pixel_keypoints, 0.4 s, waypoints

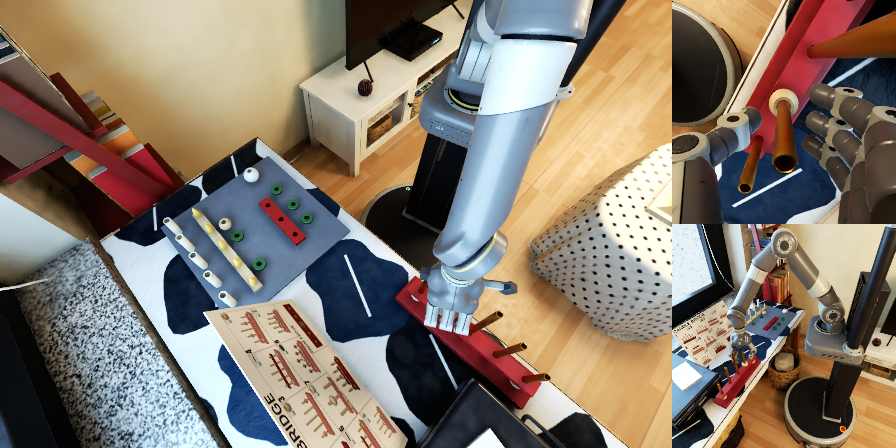R 250 178 696, 18 53 83, -29 83 -47, 45, tips 0 -35 176, 30 32 178, 0 33 178, -30 33 178. Base. Camera 831, -4 -50 -87

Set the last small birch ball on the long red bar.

R589539428593562434574599439t500500500i500500500m500500500r500500500 B500500500
